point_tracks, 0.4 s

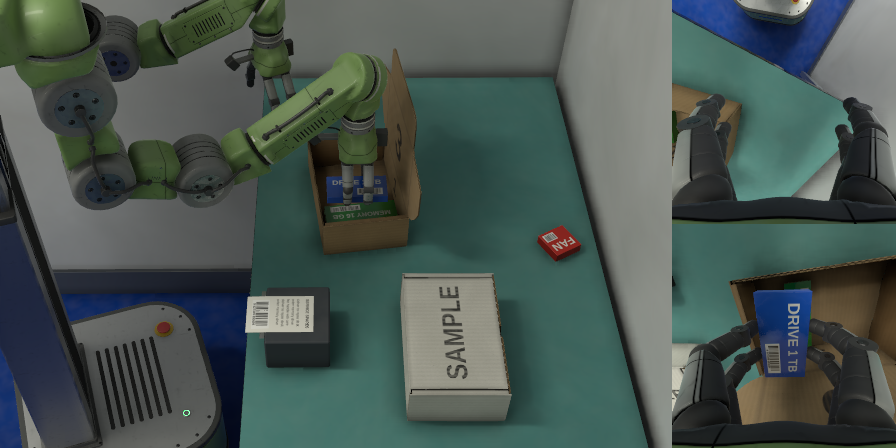R 38 -71 1743, 0 69 73, -3 -73 69, 50, tips 18 -33 147, 18 33 146, -18 33 146, -18 -33 147. L -130 -252 1909, 0 67 74, -43 -67 61, 126, tips 18 74 146, 18 -74 147, -18 -74 146, -18 74 146. Base. Camera 1355, 0 -68 -74
0: (356.6, 136.3, 1.656)
1: (356.4, 198.4, 1.719)
2: (354.7, 171.9, 1.767)
3: (0.018, -0.033, 0.147)
4: (0.018, 0.033, 0.146)
5: (-0.018, 0.033, 0.146)
6: (-0.018, -0.033, 0.147)
10: (268.2, 51.6, 1.820)
11: (257.6, 78.7, 1.953)
12: (285.7, 120.9, 1.864)
13: (0.018, 0.074, 0.146)
14: (0.018, -0.074, 0.147)
15: (-0.018, -0.074, 0.146)
16: (-0.018, 0.074, 0.146)
base: (0.000, 0.000, 0.000)

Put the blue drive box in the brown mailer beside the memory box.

0: (353.9, 99.4, 1.724)
1: (355.0, 157.5, 1.793)
2: (351.1, 138.2, 1.830)
3: (0.018, -0.023, 0.145)
4: (0.018, 0.019, 0.143)
5: (-0.018, 0.019, 0.143)
6: (-0.018, -0.018, 0.143)
10: (268.2, 51.5, 1.820)
11: (257.5, 78.6, 1.953)
12: (285.6, 120.8, 1.865)
13: (0.018, 0.073, 0.147)
